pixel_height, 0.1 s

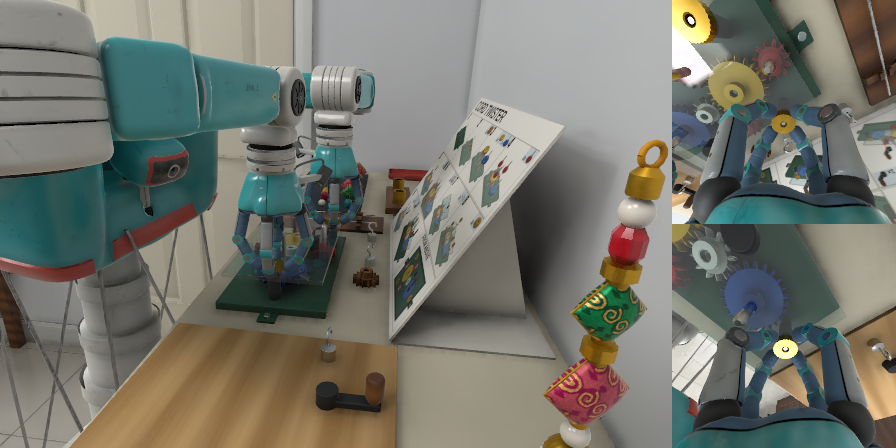R -76 250 531, 0 100 0, -3 0 -100, 25, tips 0 -18 121, 20 0 123, 0 20 123, -18 0 122. L 1 249 715, 0 100 0, -5 0 100, 25, tips 0 19 123, 20 0 123, 0 -20 123, -19 0 122. Base. Camera 314, 1 34 94, 100 -3 0

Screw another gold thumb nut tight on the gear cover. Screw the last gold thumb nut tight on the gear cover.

R272261065500500500511t500492501i506500500m500506500r492500500 L331217065500500500512t500508500i507500500m500493500r492500500 B500500500
